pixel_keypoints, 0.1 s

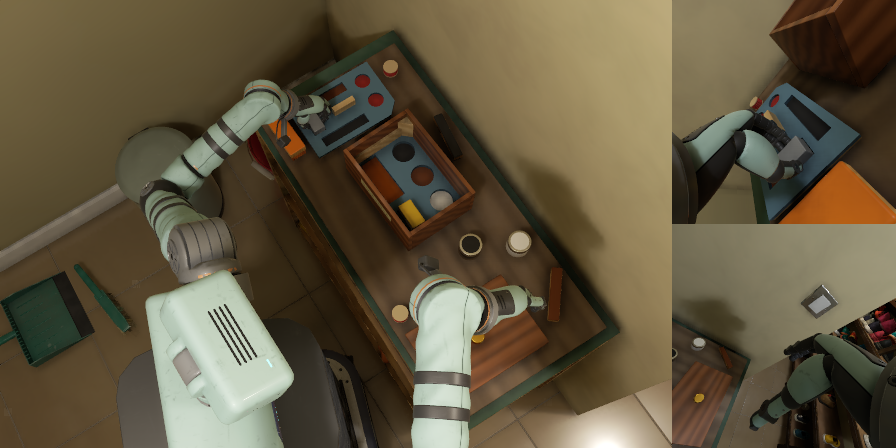R 243 127 1148, 8 31 95, 97 -25 0, 81, tips 13 -10 103, 18 89 104, 3 90 105. L -47 -231 1749, 7 31 95, -87 49 -9, 23, tips 13 -21 104, 17 -57 105, 3 -56 105. Base. Camera 1615, -8 -32 -95

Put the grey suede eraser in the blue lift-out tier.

R672598500 L473311501473351501484343501t501482495i500511497m500508498
